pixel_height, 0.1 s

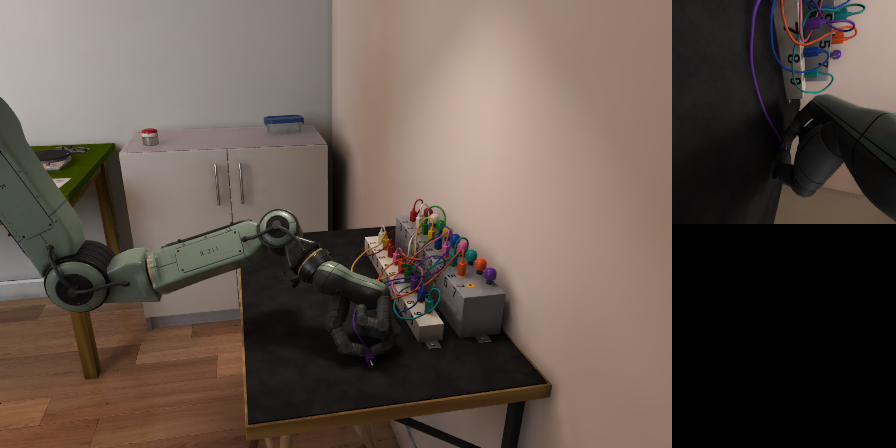R 58 517 692, 14 68 -72, 99 -5 15, 0, tips 22 42 128, 25 68 131, 8 53 78, -14 50 69. Base. Camera 529, 0 38 93, 100 0 0

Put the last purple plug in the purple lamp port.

R372342038508505497500t502514493i502485491m500501498r500501498 B500500500
